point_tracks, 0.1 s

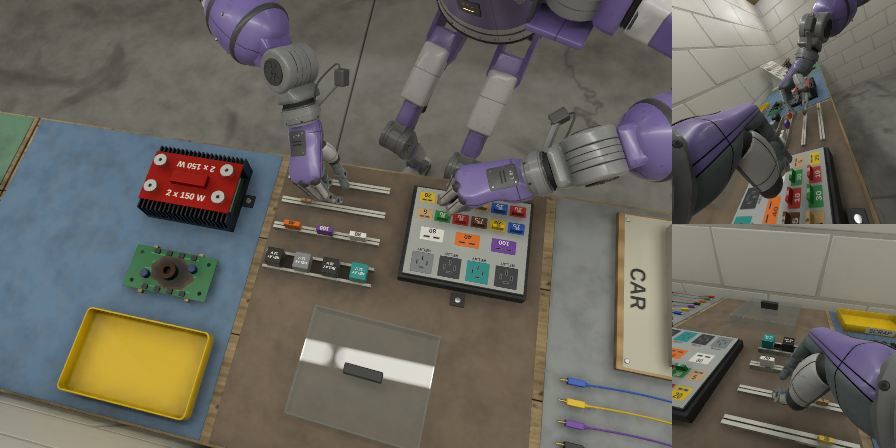R 8 -58 851, 53 49 69, -32 87 -37, 5, tips 15 32 124, 16 62 125, 7 43 72, -10 40 65. L 191 -41 801, -26 31 91, 96 -2 28, 0, tips 21 -44 81, 17 -48 124, 6 -43 74, -10 -40 66. Base. Camera 827, -9 -37 -92
0: (300.0, 148.9, 0.768)
1: (342.0, 183.7, 0.856)
2: (337.3, 196.0, 0.846)
3: (0.015, 0.032, 0.124)
4: (0.016, 0.062, 0.125)
5: (0.007, 0.043, 0.072)
6: (-0.010, 0.040, 0.065)
10: (491.5, 167.7, 0.692)
11: (456.6, 198.2, 0.804)
12: (445.7, 198.3, 0.798)
13: (0.021, -0.044, 0.081)
14: (0.017, -0.048, 0.124)
15: (0.006, -0.043, 0.074)
16: (-0.010, -0.040, 0.066)
base: (0.000, 0.000, 0.000)

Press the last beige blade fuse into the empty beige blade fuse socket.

0: (270.2, 149.0, 0.780)
1: (314.6, 183.7, 0.867)
2: (309.7, 195.8, 0.858)
3: (0.014, 0.033, 0.124)
4: (0.015, 0.061, 0.125)
5: (0.007, 0.043, 0.073)
10: (487.4, 171.3, 0.690)
11: (453.0, 201.4, 0.803)
12: (442.1, 201.5, 0.797)
